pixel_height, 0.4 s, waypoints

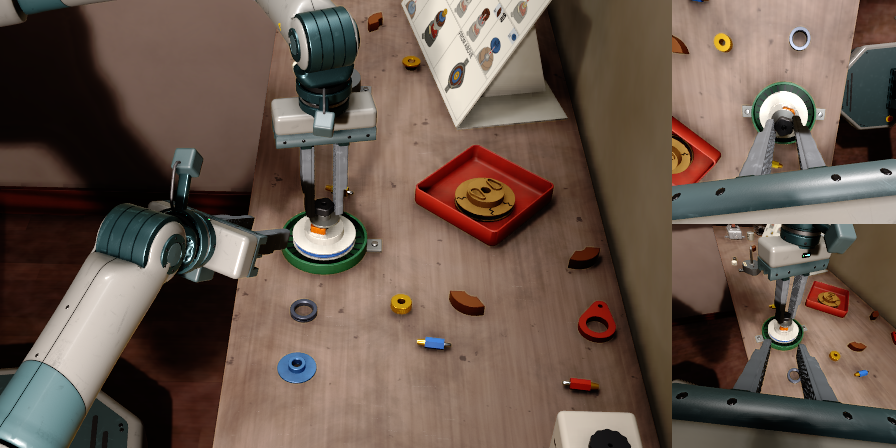R -87 806 908, 39 57 72, 88 0 -48, 40. L -13 875 1043, 0 100 0, -99 0 -16, 27. Base. Camera 951, 0 66 75, 100 0 0

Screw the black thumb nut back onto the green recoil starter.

R262231144 L323203076499616500473 B500500500
